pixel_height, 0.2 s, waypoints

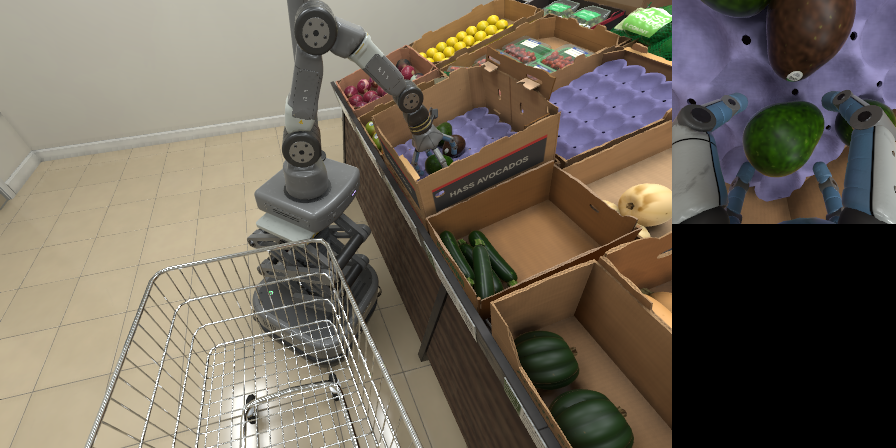R 277 544 802, 48 87 1, 22 -11 -97, 91, tips 0 -51 123, 53 0 123, 0 53 123, -53 0 123. Camera 907, -3 70 71, 100 4 0

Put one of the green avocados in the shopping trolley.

R437163354500500500495t500501500i495500500m500495500r505500500
